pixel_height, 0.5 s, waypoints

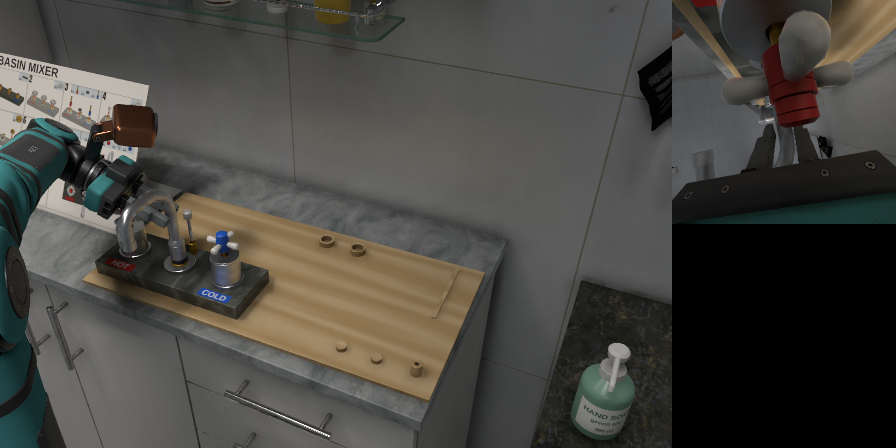R -294 632 913, 86 45 -23, 26 0 97, 25. Base. Camera 779, -1 58 81, 100 1 0

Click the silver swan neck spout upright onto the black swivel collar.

R165213148500499501513 B500500500
